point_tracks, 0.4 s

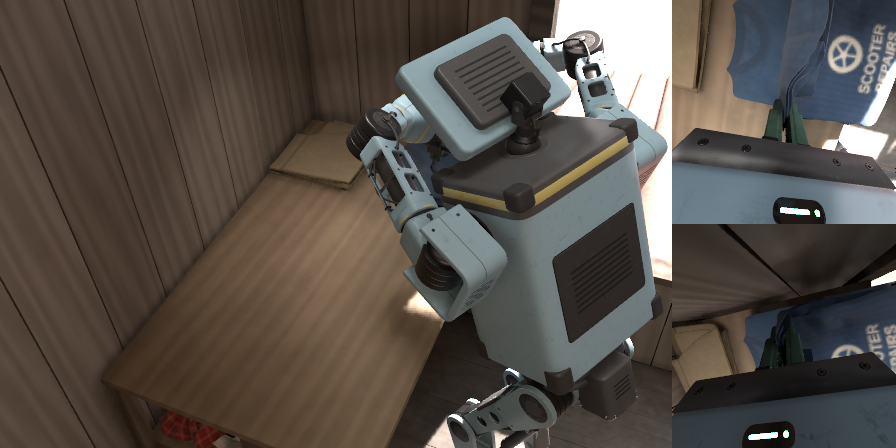R 358 -327 2151, 7 42 90, 91 35 -23, 7. L 276 -189 2009, 6 43 90, 91 35 -22, 6. Base. Camera 1402, -8 -74 -67
0: (459.9, 88.0, 2.042)
1: (452.1, 110.6, 2.154)
2: (460.8, 113.5, 2.148)
10: (438.2, 130.5, 1.901)
11: (439.7, 155.8, 2.006)
12: (430.7, 152.7, 2.012)
base: (0.000, 0.000, 0.000)

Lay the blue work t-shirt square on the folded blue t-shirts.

0: (453.4, 90.6, 2.056)
1: (447.2, 113.3, 2.167)
2: (455.3, 115.7, 2.161)
10: (431.4, 132.9, 1.915)
11: (433.5, 157.9, 2.020)
12: (426.0, 155.5, 2.025)
